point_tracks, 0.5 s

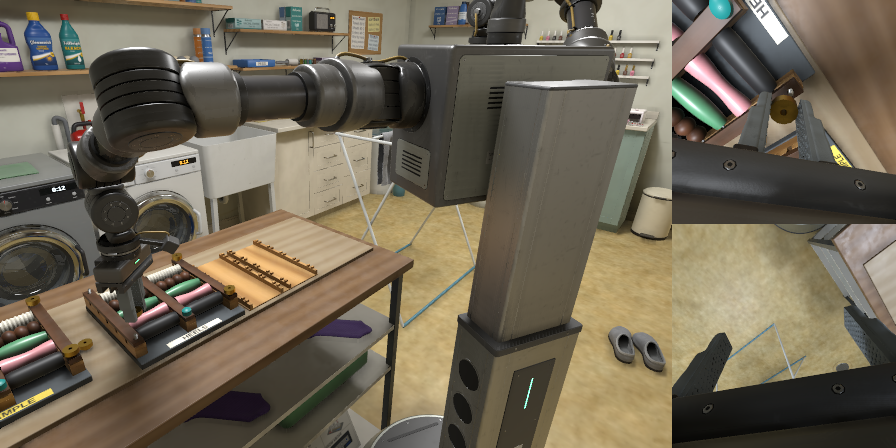R 378 -344 1121, -1 92 40, -93 13 -34, 110. L -379 163 774, -1 92 40, -4 40 -92, 25. Base. Camera 582, 1 -92 -40
0: (480.0, 49.7, 1.073)
1: (492.3, 96.6, 1.143)
2: (453.4, 98.1, 1.099)
10: (121.2, 252.9, 0.726)
11: (128.1, 316.5, 0.754)
12: (139.7, 302.4, 0.795)
base: (0.000, 0.000, 0.000)

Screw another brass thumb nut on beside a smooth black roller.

0: (479.9, 49.8, 1.074)
1: (492.2, 96.7, 1.144)
2: (453.3, 98.2, 1.100)
10: (116.3, 255.1, 0.718)
11: (127.3, 315.2, 0.757)
12: (131.8, 308.7, 0.775)
